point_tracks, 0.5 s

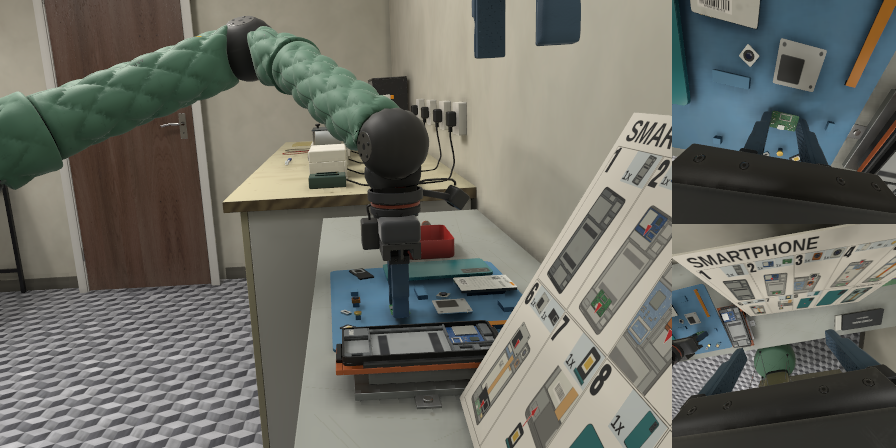R 112 -117 365, 6 97 22, 4 21 -98, 110. L 83 103 787, 6 97 22, 1 22 -98, 36. Camera 1147, -6 -97 -22
0: (518.7, -188.8, 0.339)
1: (486.8, 40.4, 0.428)
2: (560.7, 18.3, 0.301)
10: (394.7, 212.0, 0.761)
11: (400.4, 308.3, 0.760)
12: (395.4, 293.8, 0.814)

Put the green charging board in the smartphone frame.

0: (518.1, -188.8, 0.339)
1: (486.5, 40.3, 0.428)
2: (560.2, 17.9, 0.302)
10: (390.1, 189.6, 0.737)
11: (395.7, 288.6, 0.737)
12: (391.2, 275.7, 0.789)
